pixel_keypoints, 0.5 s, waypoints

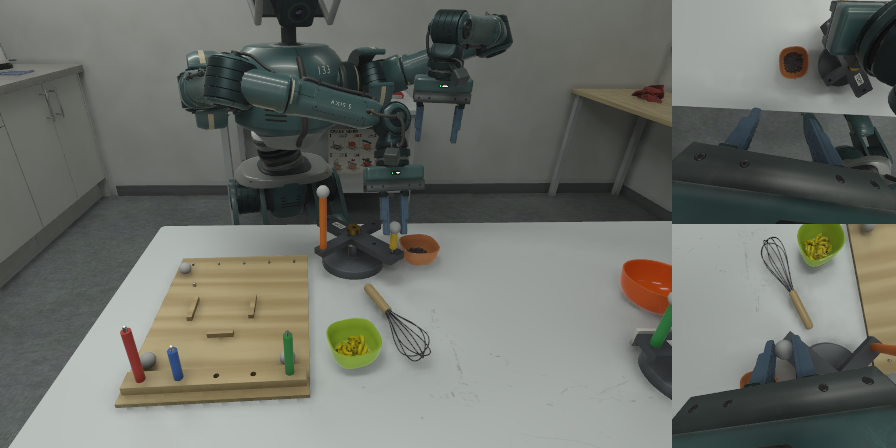R 115 9 789, 5 100 7, -100 5 -8, 23. L 213 -188 864, -1 88 48, -99 -7 11, 64. Base. Camera 1265, 1 -88 -48

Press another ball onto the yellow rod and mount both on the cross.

R554423509564514508549515509 L606280500 B499500500
